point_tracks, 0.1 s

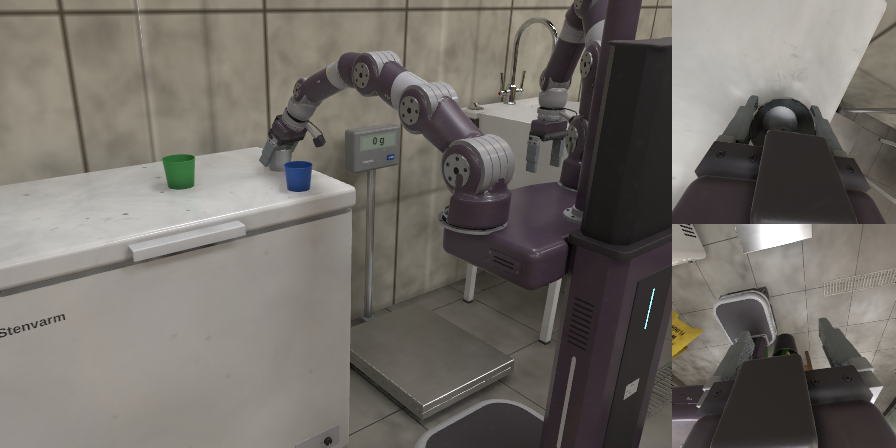R 562 -161 1563, -1 93 35, 82 -20 54, 94. L -166 -183 1582, -44 66 61, 61 -28 74, 71. Camera 1284, 0 -93 -36
0: (548.8, 119.4, 1.521)
1: (529.4, 166.8, 1.532)
2: (555.6, 160.7, 1.594)
10: (291.6, 122.8, 1.508)
11: (285.3, 152.9, 1.615)
12: (262.7, 159.5, 1.548)

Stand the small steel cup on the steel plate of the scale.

0: (548.8, 119.4, 1.521)
1: (529.4, 166.8, 1.532)
2: (555.5, 160.7, 1.594)
10: (291.6, 118.2, 1.504)
11: (284.2, 149.1, 1.608)
12: (263.9, 154.8, 1.548)
